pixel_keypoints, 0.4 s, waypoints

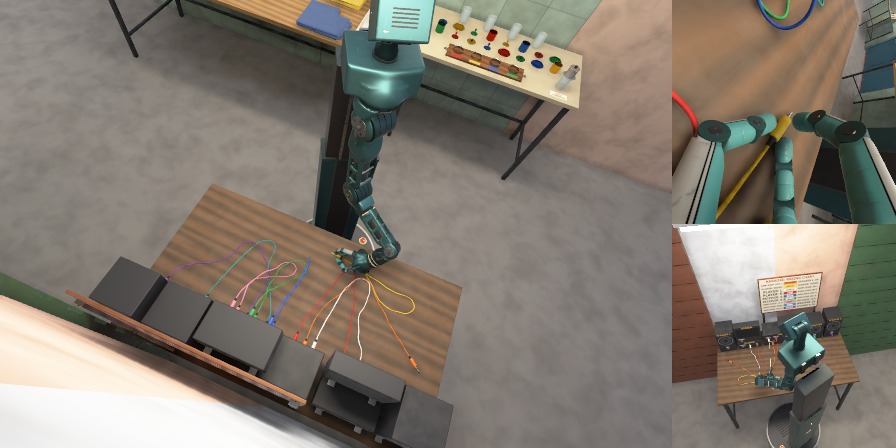R 15 135 1473, -78 -14 61, 23 -97 7, 20, tips 0 -18 152, 16 9 152, -16 9 152. Base. Camera 1374, 11 -47 -88

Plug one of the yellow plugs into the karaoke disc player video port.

R526555501501551502503541501t500505501i496498500m504498500 B500500500
